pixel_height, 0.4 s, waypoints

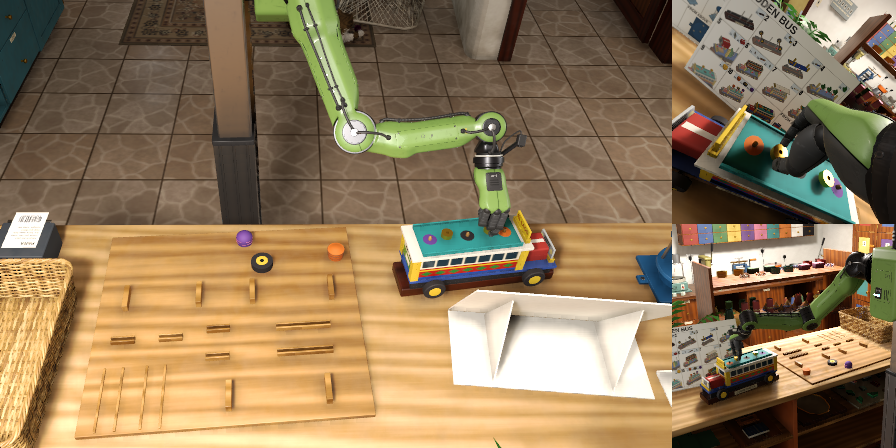R 388 1002 987, 0 100 -1, 11 -1 -99, 10, tips 15 29 125, 15 65 125, 6 44 70, -10 42 62. Base. Camera 1172, 3 72 70, 100 -4 0

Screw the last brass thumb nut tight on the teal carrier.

R489225170500500501505t494497500i506503500m500500500r500500499 B500500500
